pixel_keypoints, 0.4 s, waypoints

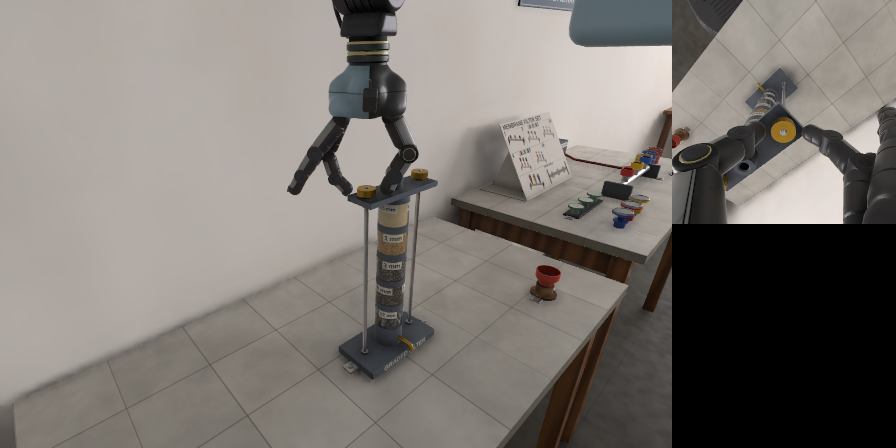R 49 -67 607, 2 91 42, -100 -2 9, 43, tips 0 -34 176, 30 111 168, 0 32 178, -30 111 169. Base. Camera 568, -2 -91 -42

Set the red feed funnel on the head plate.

R530321500558437498502436502t500486500i500514489m500514500r500514489 B500500500
